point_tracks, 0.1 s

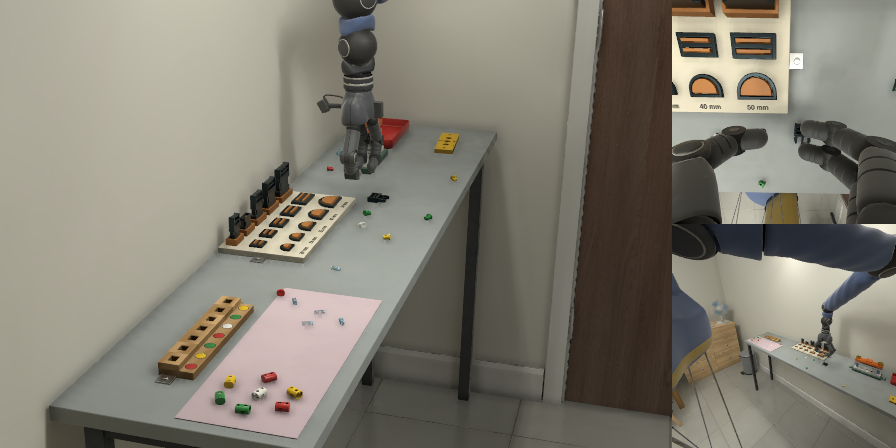R 50 -103 2155, 3 94 34, 33 -33 89, 36, tips 0 -30 159, 15 28 160, -15 28 160. Base. Camera 722, 1 -94 -35
0: (358.2, 115.9, 2.114)
1: (355.1, 176.9, 2.130)
2: (363.6, 169.1, 2.180)
3: (0.000, -0.030, 0.159)
4: (0.015, 0.028, 0.160)
5: (-0.015, 0.028, 0.160)
base: (0.000, 0.000, 0.000)

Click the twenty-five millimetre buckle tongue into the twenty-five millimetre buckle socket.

0: (357.4, 116.6, 2.148)
1: (363.1, 176.6, 2.158)
2: (371.5, 168.7, 2.208)
4: (0.015, 0.029, 0.161)
5: (-0.015, 0.029, 0.161)
